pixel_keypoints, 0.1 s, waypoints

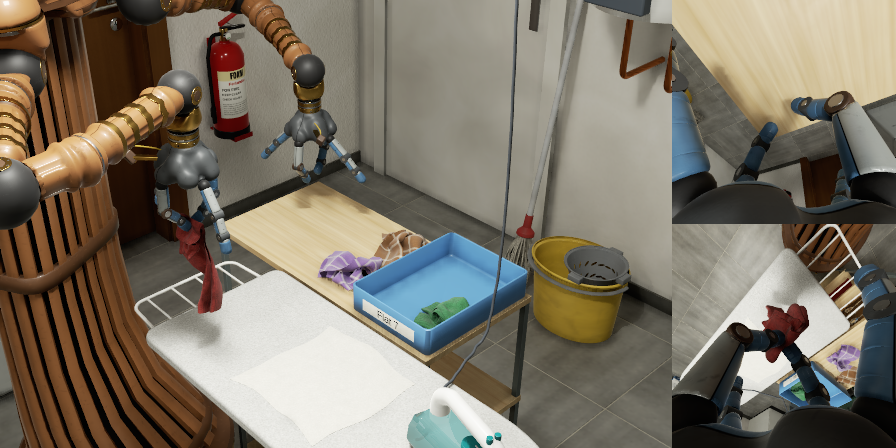R -287 -4 1861, 0 84 54, 75 -35 56, 0, tips 0 -12 175, 116 0 177, 1 8 172, -116 0 177. L -62 -135 2442, 2 85 52, -50 46 -74, 34, tips 0 27 179, 146 0 157, 0 -27 179, -146 0 158. Base. Camera 2124, -2 -86 -52

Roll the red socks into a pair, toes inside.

R351417500353498501359494499t500515490i500500500m499480486r500500500 L474359500469429499482414501i500500500m500500500r500500500 B500500500
